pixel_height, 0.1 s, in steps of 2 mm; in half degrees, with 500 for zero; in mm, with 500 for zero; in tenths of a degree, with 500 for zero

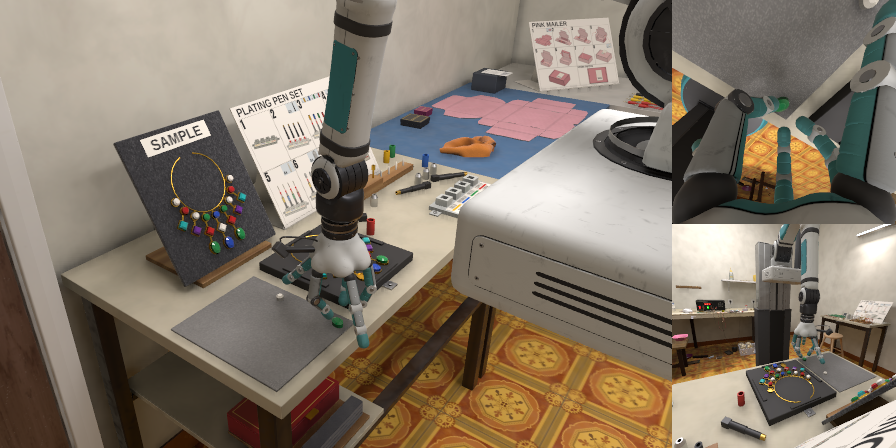R 7 590 797, 1 100 0, 79 -1 61, 31, tips 0 -23 147, 111 -36 131, 14 19 146, -14 19 146, -107 -35 135. Base. Camera 1371, 0 47 88, 100 0 0

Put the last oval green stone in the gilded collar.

R336312386500500500501t500501500i502499498m500500500r499500500l497499497 B500500500
